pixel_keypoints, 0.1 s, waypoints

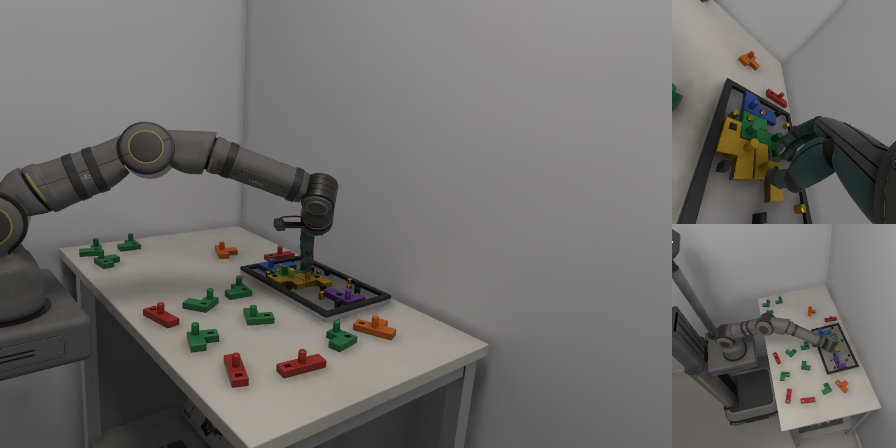R -61 85 1150, -3 94 33, -11 -34 94, 22, tips 13 22 104, 20 57 105, 5 57 105. Base. Camera 435, 7 -97 -25

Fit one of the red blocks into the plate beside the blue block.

R450468464450555462449542468t500499500i500500500m500500500 B500501500
